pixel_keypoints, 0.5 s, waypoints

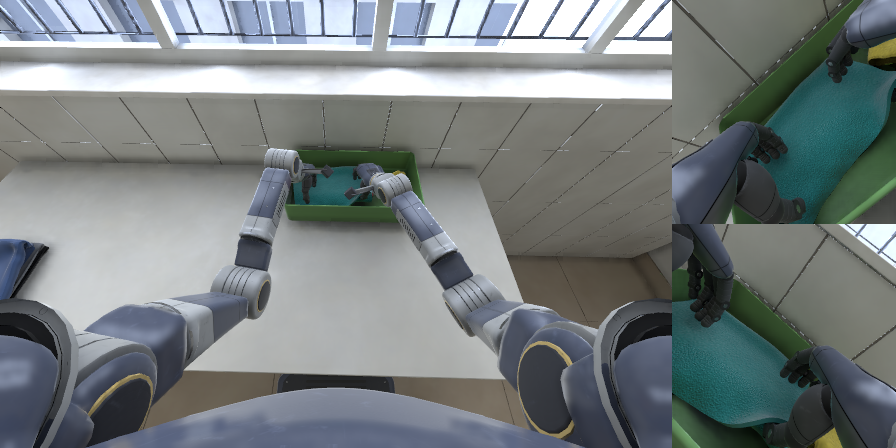R 80 -126 837, -11 29 95, -23 -94 26, 61, tips 15 9 124, 21 84 125, 4 85 125, -13 85 121, -27 87 110. L -86 -107 821, 4 60 80, -16 79 -59, 61, tips 15 -9 124, 21 -85 125, 4 -85 125, -12 -85 121, -28 -87 109. Base. Head 0 58. Camera 1487, 0 -53 -85

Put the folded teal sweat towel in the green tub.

R541382332534436354528404357t500500500i500500500m500501500r500500500l500500500 L458379327465438378470408358t500500500i501499500m500500500r500500500l500500500 B500500500
